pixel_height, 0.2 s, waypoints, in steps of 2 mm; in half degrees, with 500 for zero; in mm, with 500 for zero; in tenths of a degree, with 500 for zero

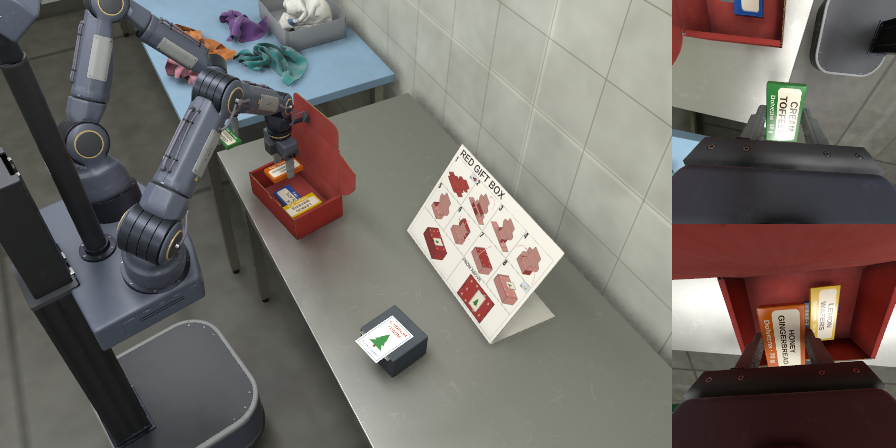R -193 1229 1401, 0 100 0, 59 0 -81, 57. L -361 1175 1487, -1 100 0, -81 -1 -59, 49. Base. Camera 2127, -2 72 69, 100 3 0

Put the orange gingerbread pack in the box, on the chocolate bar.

R285178426501500500495 L228141459501501499495 B500500500
